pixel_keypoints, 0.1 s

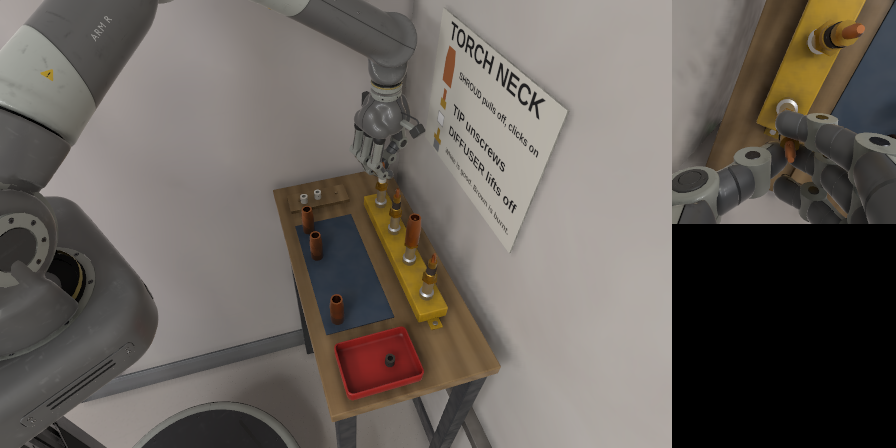R 100 -133 960, 2 68 73, -80 45 -39, 0, tips 0 -9 173, 30 2 173, 0 13 178, -30 2 174. Base. Camera 1611, -3 -69 -73

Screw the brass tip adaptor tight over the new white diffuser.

R546343498547409498540414497t500513494i500496499m500482493r500498500 B500500500
